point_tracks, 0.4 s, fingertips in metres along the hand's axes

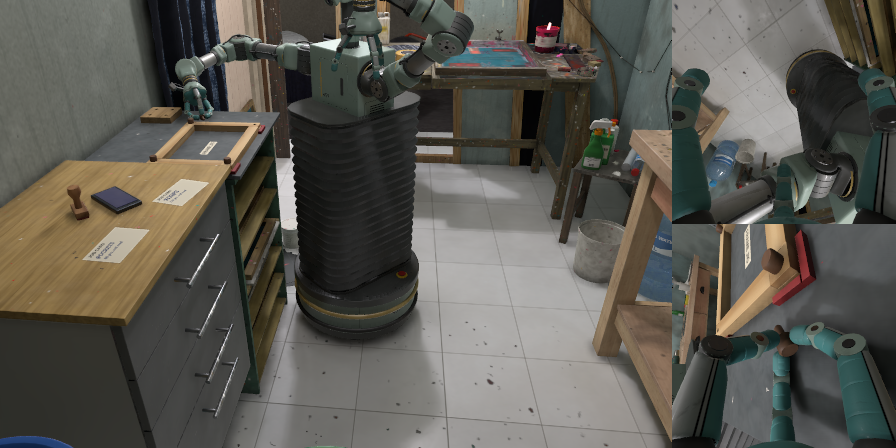R -496 -402 2000, 36 82 -45, -18 53 83, 16, tips 0 -13 144, 16 6 145, -16 6 145. L 77 -434 1499, 2 86 50, -99 -6 14, 142, tips 0 82 147, 71 -41 147, -71 -41 147. Base. Camera 1599, -2 -86 -51
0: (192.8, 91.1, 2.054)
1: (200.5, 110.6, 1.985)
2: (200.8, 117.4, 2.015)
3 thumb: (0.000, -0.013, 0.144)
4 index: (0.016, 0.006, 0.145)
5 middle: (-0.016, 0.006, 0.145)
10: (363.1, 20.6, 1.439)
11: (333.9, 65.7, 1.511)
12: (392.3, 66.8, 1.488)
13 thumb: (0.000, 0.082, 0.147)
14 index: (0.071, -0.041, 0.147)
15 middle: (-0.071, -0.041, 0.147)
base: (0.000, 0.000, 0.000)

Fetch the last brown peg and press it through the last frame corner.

0: (191.0, 84.5, 2.039)
1: (199.0, 106.3, 1.980)
2: (199.1, 110.2, 1.998)
3 thumb: (0.000, -0.012, 0.142)
4 index: (0.006, 0.005, 0.141)
5 middle: (-0.006, 0.005, 0.141)
10: (363.1, 20.6, 1.439)
11: (334.0, 65.7, 1.511)
12: (392.3, 66.8, 1.488)
